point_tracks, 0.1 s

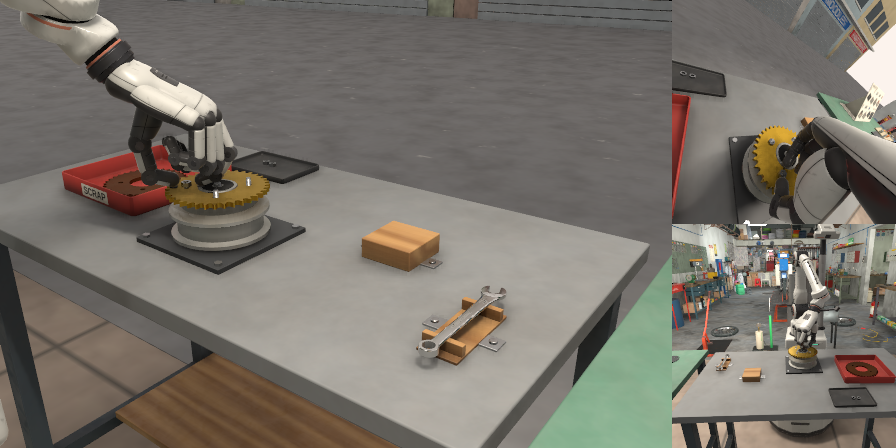R -217 -52 966, 0 93 38, 99 -5 11, 8, tips 24 46 155, 25 88 157, 9 61 105, -14 57 94, -31 56 84. Base. Camera 409, -1 -92 -39
0: (178.9, 106.0, 0.921)
1: (176.9, 188.0, 0.965)
2: (196.1, 187.2, 0.968)
3: (0.024, 0.046, 0.155)
4: (0.025, 0.088, 0.157)
5: (0.009, 0.061, 0.105)
6: (-0.014, 0.057, 0.094)
7: (-0.031, 0.056, 0.084)
base: (0.000, 0.000, 0.000)

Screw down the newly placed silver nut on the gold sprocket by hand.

0: (178.5, 105.6, 0.919)
1: (177.5, 188.5, 0.961)
2: (196.5, 185.6, 0.971)
4: (0.025, 0.087, 0.157)
5: (0.009, 0.062, 0.105)
6: (-0.014, 0.057, 0.093)
7: (-0.030, 0.056, 0.084)
